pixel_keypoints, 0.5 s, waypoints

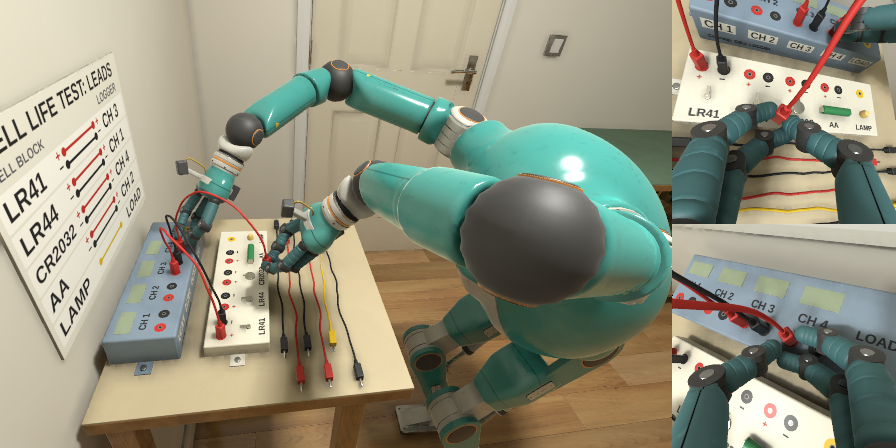R -287 26 720, -46 89 -3, -58 -27 77, 3, tips 0 -11 143, 12 18 147, -12 0 141. L -111 62 656, -73 51 45, -13 -75 65, 0, tips 0 7 143, 12 -14 147, -12 2 144. Base. Camera 526, 8 -83 -55

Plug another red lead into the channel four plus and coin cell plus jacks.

R405386524382469520376463533t500494502i500499500m500515505 L465504546419545538419562533t500488494i500513495m500507496 B500500500
